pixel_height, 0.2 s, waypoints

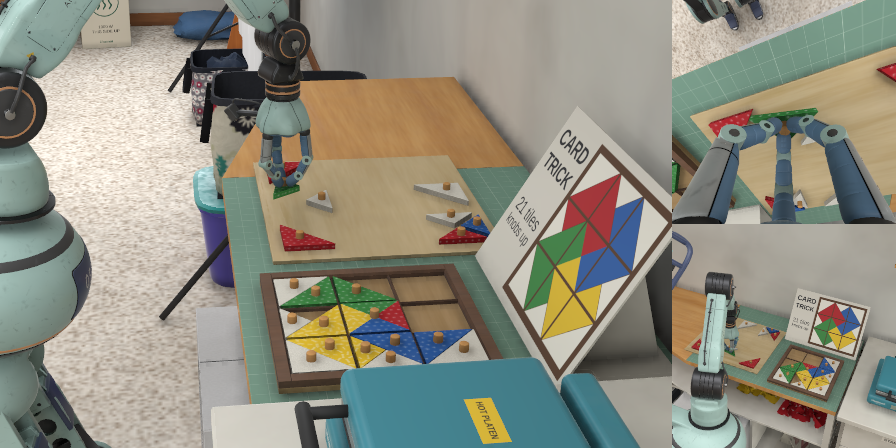R -80 757 1821, 0 100 0, 65 -1 76, 8, tips 0 -11 146, 11 6 146, -10 6 146. Base. Camera 842, 1 42 91, 100 -2 0

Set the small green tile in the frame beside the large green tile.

R293215085499572500492t500514493i481489487m519490488 B500500500
